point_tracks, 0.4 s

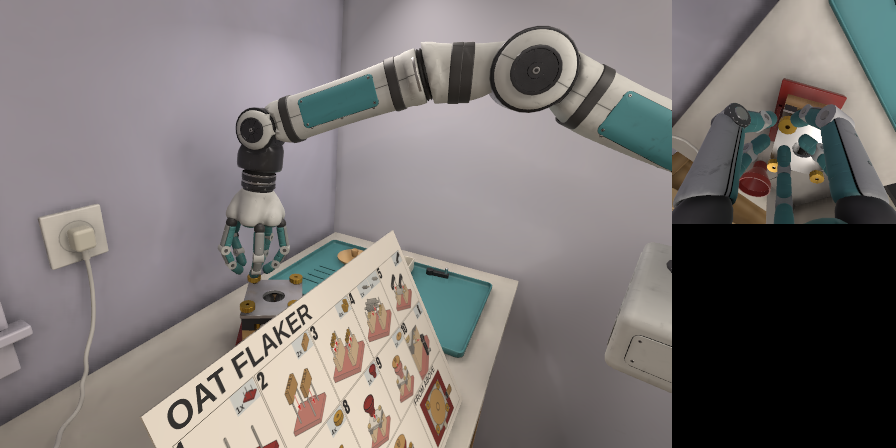R -159 77 706, -14 94 30, 82 28 -51, 37, tips 0 -27 146, 26 -9 146, 16 22 146, -15 21 146, -25 -8 146. Base. Camera 1259, 4 -93 -36
0: (256.0, 203.1, 0.670)
1: (241.0, 258.9, 0.720)
2: (262.3, 269.0, 0.691)
3: (0.000, -0.027, 0.146)
4: (0.026, -0.009, 0.146)
5: (0.016, 0.022, 0.146)
6: (-0.015, 0.021, 0.146)
7: (-0.025, -0.008, 0.146)
base: (0.000, 0.000, 0.000)

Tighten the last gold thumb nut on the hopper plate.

0: (251.3, 206.1, 0.668)
1: (243.0, 262.2, 0.722)
2: (264.4, 269.9, 0.697)
3: (0.000, -0.026, 0.146)
4: (0.024, -0.008, 0.147)
5: (0.015, 0.021, 0.147)
6: (-0.014, 0.020, 0.146)
7: (-0.023, -0.008, 0.147)
